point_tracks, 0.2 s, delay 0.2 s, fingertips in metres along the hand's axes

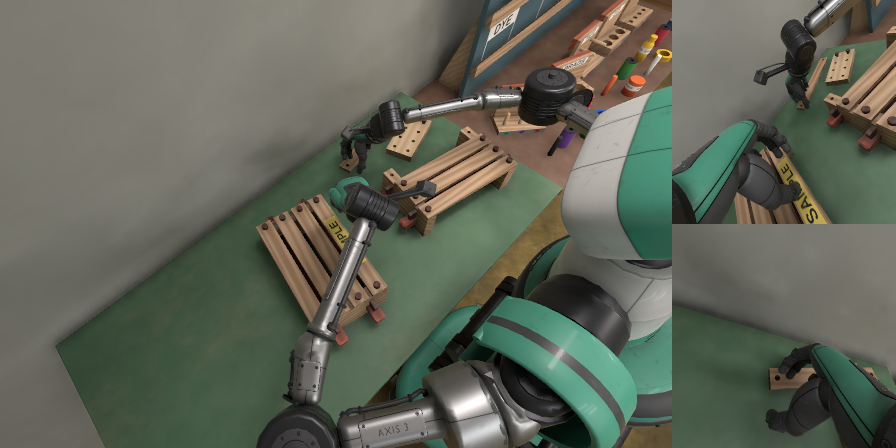R 49 -172 1016, -8 67 74, -45 -68 57, 52, tips 15 13 124, 24 81 125, 6 80 126, -10 41 66, -21 39 60. L 49 -22 769, 6 48 88, 30 83 -47, 42, tips 15 -18 125, 24 -75 125, 6 -75 126, -10 -40 66, -21 -39 60. Base. Camera 828, -6 -52 -85
0: (358.0, 123.9, 0.927)
1: (359.0, 169.2, 0.995)
2: (346.6, 153.9, 1.037)
3 thumb: (0.015, 0.013, 0.124)
4 index: (0.024, 0.081, 0.125)
5 middle: (0.006, 0.080, 0.126)
6 ring: (-0.010, 0.041, 0.066)
7 little: (-0.021, 0.039, 0.060)
10: (357.7, 179.2, 0.664)
11: (363.0, 224.8, 0.754)
12: (353.3, 200.8, 0.783)
13 thumb: (0.015, -0.018, 0.125)
14 index: (0.024, -0.075, 0.125)
15 middle: (0.006, -0.075, 0.126)
16 ring: (-0.010, -0.040, 0.066)
17 little: (-0.021, -0.039, 0.060)
base: (0.000, 0.000, 0.000)

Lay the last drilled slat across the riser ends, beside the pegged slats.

0: (364.1, 106.6, 0.953)
1: (370.1, 148.2, 1.033)
2: (354.2, 136.9, 1.064)
3 thumb: (0.015, 0.015, 0.124)
4 index: (0.024, 0.078, 0.125)
5 middle: (0.006, 0.078, 0.125)
6 ring: (-0.011, 0.041, 0.066)
7 little: (-0.021, 0.039, 0.059)
10: (357.9, 179.0, 0.664)
11: (363.2, 224.7, 0.754)
12: (353.5, 200.6, 0.784)
13 thumb: (0.016, -0.018, 0.125)
15 middle: (0.006, -0.074, 0.126)
